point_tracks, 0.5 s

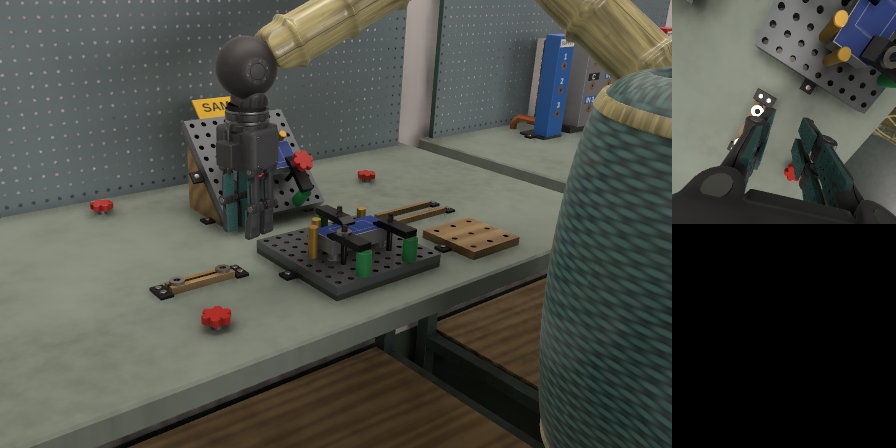R -134 -5 1063, -3 94 35, 79 24 -56, 33. Base. Camera 489, 3 -93 -36
0: (246.4, 142.9, 1.021)
1: (234.9, 215.4, 1.078)
2: (260.0, 223.7, 1.048)
base: (0.000, 0.000, 0.000)

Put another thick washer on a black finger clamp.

0: (179.6, 170.0, 1.012)
1: (171.0, 241.6, 1.069)
2: (194.0, 251.1, 1.038)
